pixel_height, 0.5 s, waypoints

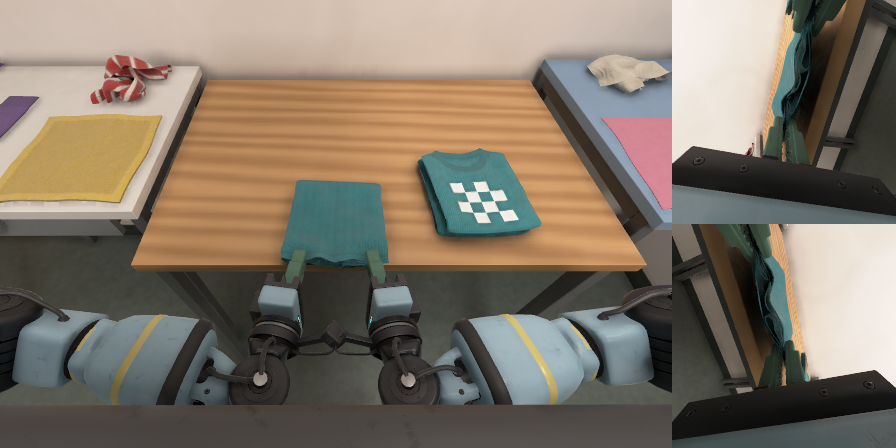R 60 470 268, -13 18 98, 0 -98 18, 6. L -60 472 269, 15 17 97, -1 98 -18, 6. Base. Head 0 54. Camera 512, 0 81 59, 100 0 0

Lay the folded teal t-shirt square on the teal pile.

R375205138434499500499 L294205135432499500501 B500500500 E500500
